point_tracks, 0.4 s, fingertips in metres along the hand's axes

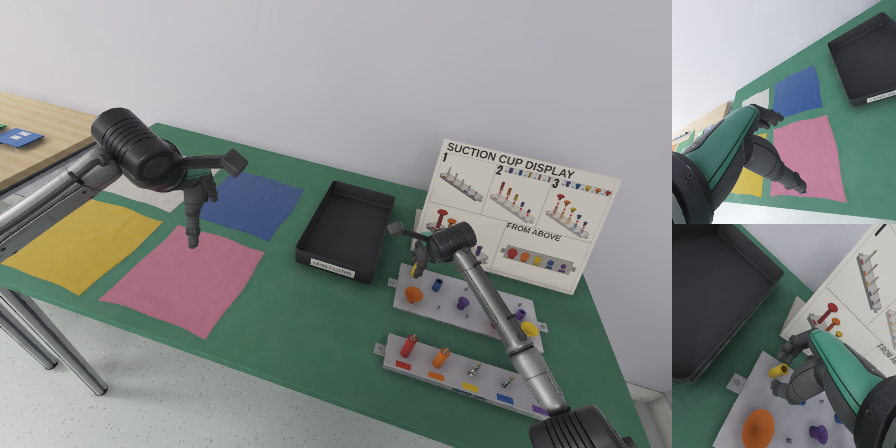R 200 103 789, -12 73 67, 28 -62 73, 34, tips 15 22 124, 24 71 125, 7 71 125, -10 40 66, -21 39 60. L -232 -12 560, -11 73 67, 5 68 -73, 96, tips 15 12 123, 21 -106 124, 4 -106 125, -13 -107 122, -28 -104 102. Base. Camera 619, 11 -74 -67
0: (432.8, 230.0, 0.709)
1: (415.9, 273.5, 0.769)
2: (417.9, 257.7, 0.809)
3 thumb: (0.015, 0.022, 0.124)
4 index: (0.024, 0.071, 0.125)
5 middle: (0.007, 0.071, 0.125)
6 ring: (-0.010, 0.040, 0.066)
7 little: (-0.021, 0.039, 0.060)
10: (188.1, 155.3, 0.480)
11: (192.1, 239.8, 0.518)
12: (209.3, 195.3, 0.603)
13 thumb: (0.015, 0.012, 0.123)
14 index: (0.021, -0.106, 0.124)
15 middle: (0.004, -0.106, 0.125)
16 ring: (-0.013, -0.107, 0.122)
17 little: (-0.028, -0.104, 0.102)
base: (0.000, 0.000, 0.000)

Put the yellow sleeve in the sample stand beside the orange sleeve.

0: (432.9, 230.0, 0.709)
1: (416.1, 271.7, 0.773)
2: (417.7, 259.3, 0.804)
3 thumb: (0.015, 0.028, 0.124)
4 index: (0.024, 0.064, 0.125)
5 middle: (0.007, 0.064, 0.125)
6 ring: (-0.010, 0.041, 0.066)
10: (188.1, 155.4, 0.480)
11: (192.1, 239.8, 0.518)
12: (209.3, 195.4, 0.603)
